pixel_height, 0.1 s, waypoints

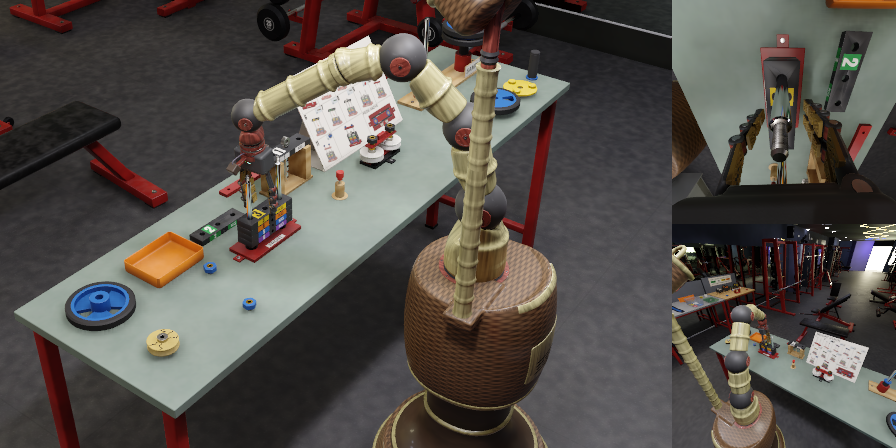R -185 1337 2032, 8 99 11, -83 0 55, 64. Base. Camera 1463, 1 57 82, 100 -1 0

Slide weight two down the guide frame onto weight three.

R255196141500473500503 B501499500
